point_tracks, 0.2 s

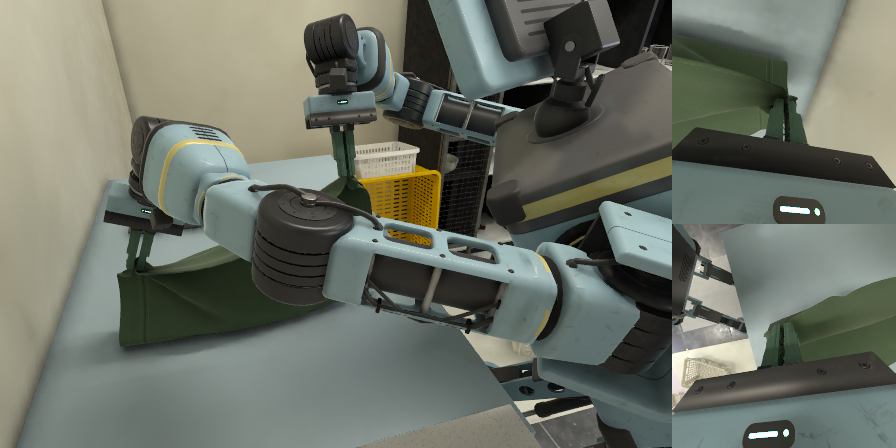R 17 -92 744, 12 99 12, -96 14 -23, 4. L -323 59 717, -36 84 40, -90 -20 -39, 4. Base. Camera 573, 0 -86 -52
0: (337.0, 95.2, 0.729)
1: (352.0, 167.3, 0.746)
2: (338.4, 168.9, 0.741)
10: (150.1, 195.3, 0.670)
11: (127.4, 258.2, 0.713)
12: (143.5, 260.8, 0.722)
base: (0.000, 0.000, 0.000)

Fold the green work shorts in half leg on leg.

0: (337.3, 95.1, 0.728)
1: (352.8, 167.2, 0.746)
2: (338.3, 168.9, 0.740)
10: (150.2, 195.2, 0.669)
11: (128.8, 258.4, 0.713)
12: (142.1, 260.5, 0.721)
base: (0.019, -0.028, 0.000)
